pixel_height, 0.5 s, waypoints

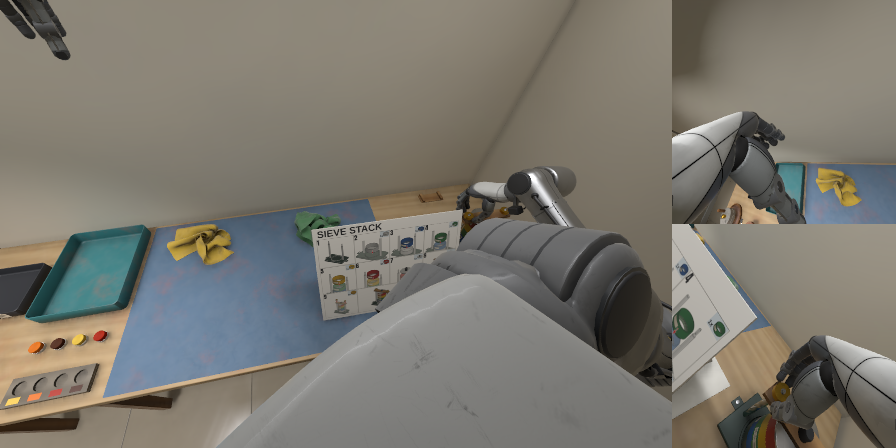R 419 600 509, 1 100 -1, -58 1 82, 30, tips 15 28 134, 25 74 135, 6 73 135, -12 75 132. L -397 113 428, 0 100 0, 69 0 -73, 104, tips 9 10 133, 25 -112 135, 6 -113 135, -11 -113 131. Base. Head -43 52. Camera 783, 0 79 62, 100 0 0

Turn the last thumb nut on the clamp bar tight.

R468214185499385502490t501505500i500494500m500496500r500494500 L055035670 B500500500
